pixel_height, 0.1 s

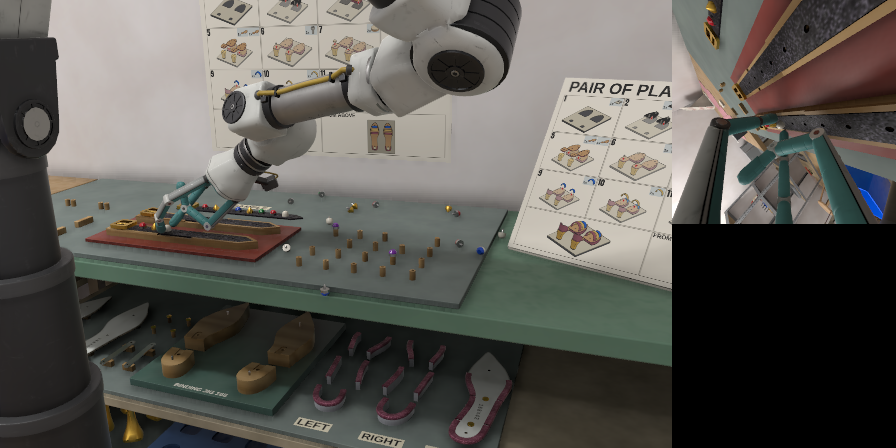R -291 326 1036, -72 62 30, -4 40 -92, 40, tips 0 -18 200, -38 -22 123, -15 9 199. Base. Camera 361, -1 30 95, 100 3 0

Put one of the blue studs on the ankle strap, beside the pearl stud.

R171221047499501500501t500500500i500500500m501499500 B500500500
